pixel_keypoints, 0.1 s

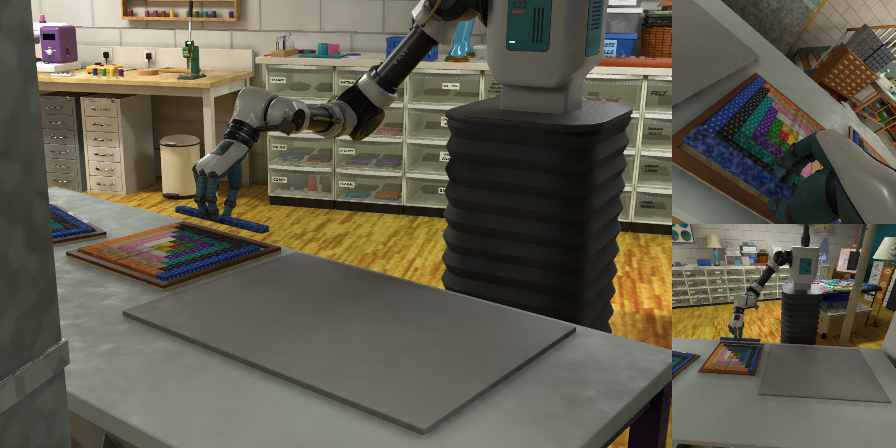R -220 -22 1622, -5 97 22, -65 13 -75, 18, tips 15 30 125, 23 63 125, 6 63 126, -10 42 57, -22 41 52. Base. Camera 1316, 0 -96 -27

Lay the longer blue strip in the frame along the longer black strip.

R387397499390489497382491504t501508498i499496499m500496498r500500500l500500500
